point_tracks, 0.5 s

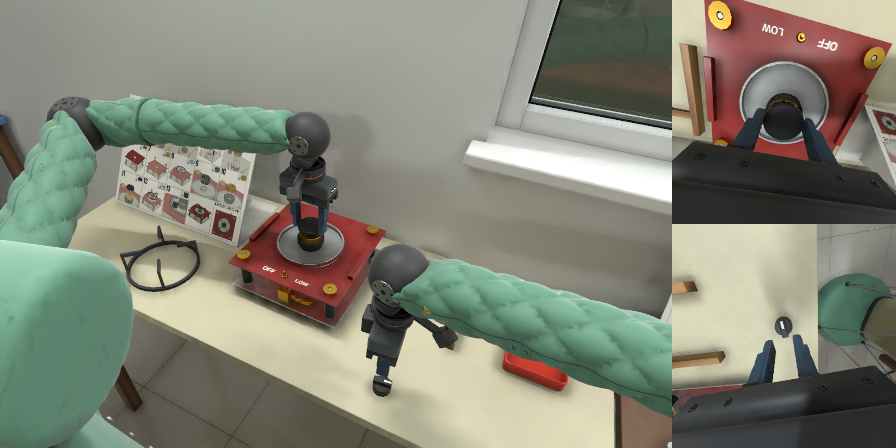R 85 233 733, -2 78 63, -36 58 -73, 26. L -56 -1 922, -1 78 63, -89 -30 35, 53. Base. Camera 731, 2 -78 -63
0: (392.0, 314.5, 0.657)
1: (388.5, 349.0, 0.749)
2: (381.2, 370.9, 0.716)
10: (307.1, 175.4, 0.846)
11: (294.2, 217.6, 0.935)
12: (323.6, 227.8, 0.909)
base: (0.000, 0.000, 0.000)

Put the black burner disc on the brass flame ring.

0: (392.1, 314.5, 0.657)
1: (388.6, 349.0, 0.749)
2: (381.3, 370.9, 0.716)
10: (307.5, 180.6, 0.855)
11: (295.8, 222.4, 0.942)
12: (322.7, 231.8, 0.919)
